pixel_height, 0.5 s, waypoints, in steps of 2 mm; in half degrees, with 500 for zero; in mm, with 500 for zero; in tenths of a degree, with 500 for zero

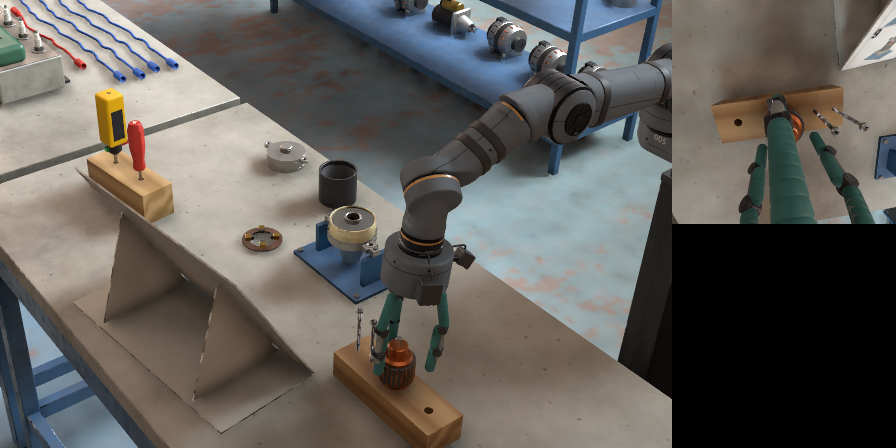R 123 1054 1163, -9 99 -7, -95 -6 29, 79. Base. Camera 1953, 1 57 82, 100 -2 0

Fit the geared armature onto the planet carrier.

R399357447500500500468
